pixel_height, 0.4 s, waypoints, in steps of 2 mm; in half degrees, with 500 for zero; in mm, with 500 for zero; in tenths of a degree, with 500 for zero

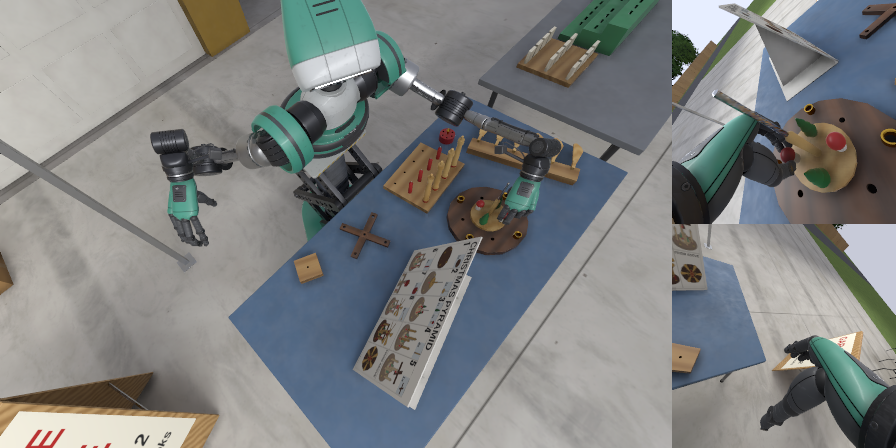R -432 669 381, 0 100 0, -5 0 -100, 96, tips 15 -12 123, 21 106 124, 4 106 125, -13 107 122, -28 104 102. L 412 895 469, 1 100 -4, 47 3 88, 19, tips 15 -29 124, 24 -63 125, 7 -63 125, -11 -43 56, -22 -41 51. Base. Camera 1744, -12 88 46, 99 13 0

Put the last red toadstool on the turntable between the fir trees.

R207221537t500500500i500500500r500500500 L503214421500500501485t501489497i499505498m499507497r500500500l500500500 B500500500
